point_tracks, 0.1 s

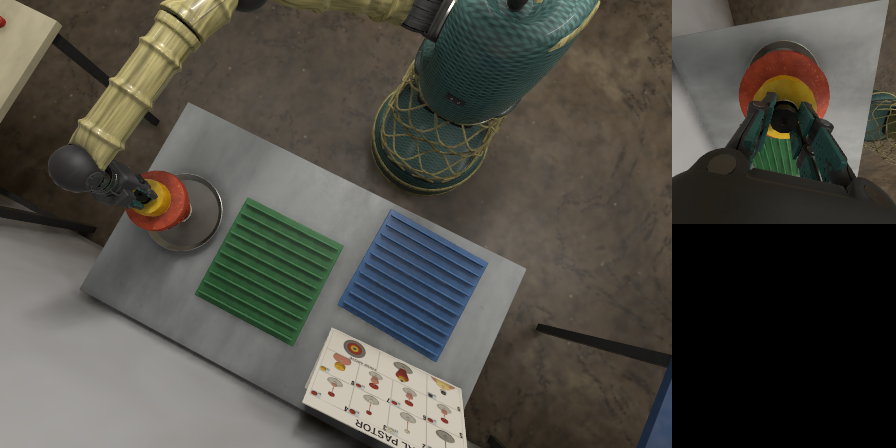R -471 -71 954, 1 13 99, 79 -61 7, 29. Base. Camera 1229, -1 -13 -99
0: (110.8, 181.8, 0.835)
1: (130.8, 199.5, 0.952)
2: (147.6, 187.1, 0.956)
base: (0.000, 0.000, 0.000)

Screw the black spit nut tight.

0: (110.7, 181.7, 0.835)
1: (135.6, 195.4, 0.953)
2: (142.9, 191.0, 0.954)
